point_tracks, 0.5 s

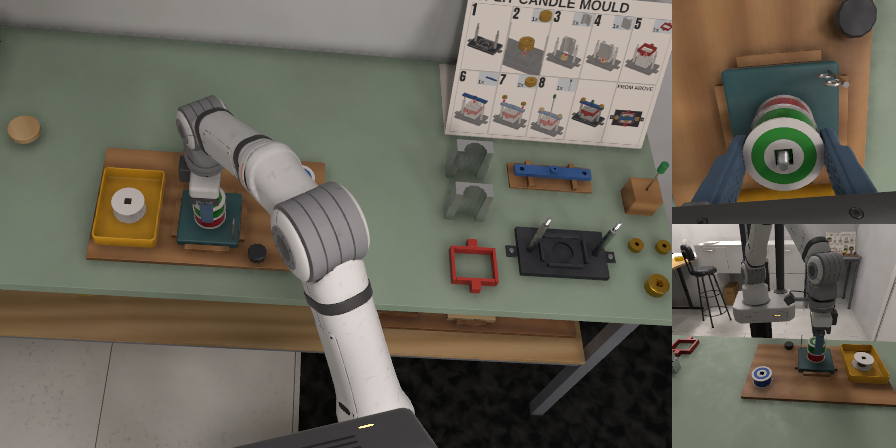R -224 -41 1404, -11 50 86, -1 86 -51, 56. Camera 2084, 11 -51 -85
0: (205.5, 160.7, 1.301)
1: (209.6, 181.4, 1.423)
2: (205.9, 218.0, 1.384)

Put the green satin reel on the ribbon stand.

0: (205.7, 161.2, 1.301)
1: (210.1, 178.8, 1.426)
2: (205.8, 221.7, 1.381)
